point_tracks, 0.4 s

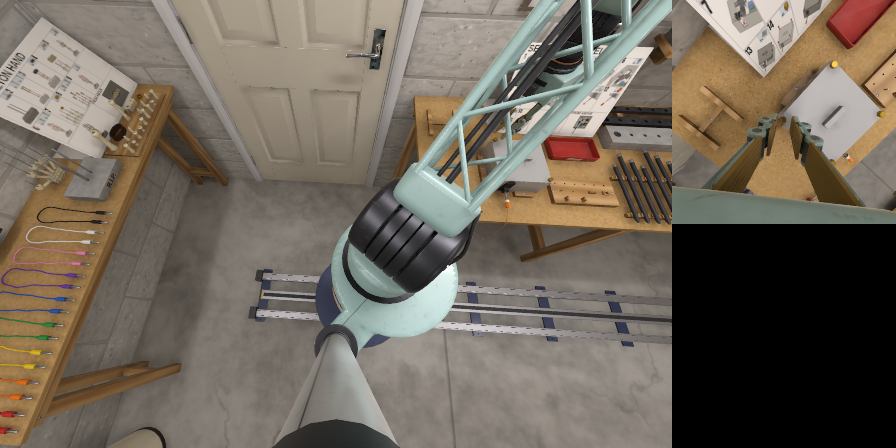R 592 -334 849, 8 35 93, 51 79 -34, 26. Base. Head -45 69. Camera 1627, 0 -36 -93
0: (526.2, 99.5, 0.737)
1: (498.8, 123.4, 0.857)
2: (508.7, 132.0, 0.841)
base: (0.000, 0.000, 0.000)
head: (-0.787, 1.199)

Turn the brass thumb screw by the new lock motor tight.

0: (526.6, 102.2, 0.748)
1: (497.0, 125.8, 0.867)
2: (506.7, 134.5, 0.852)
